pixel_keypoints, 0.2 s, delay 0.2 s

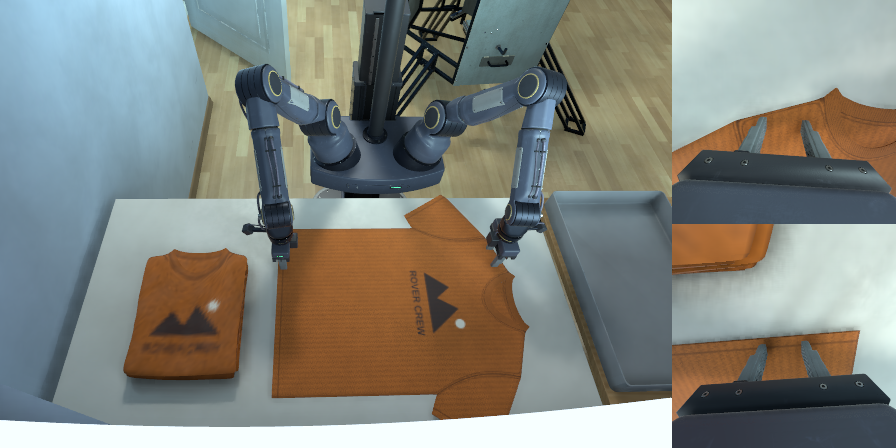R -154 98 1259, -3 55 84, -3 -84 54, 49. L 473 94 1289, -4 54 84, 3 84 -54, 49. Base. Camera 1132, 3 -54 -84

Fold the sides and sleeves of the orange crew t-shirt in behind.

R444518505447562507448536503 L669516504656560506652534502 B500500500
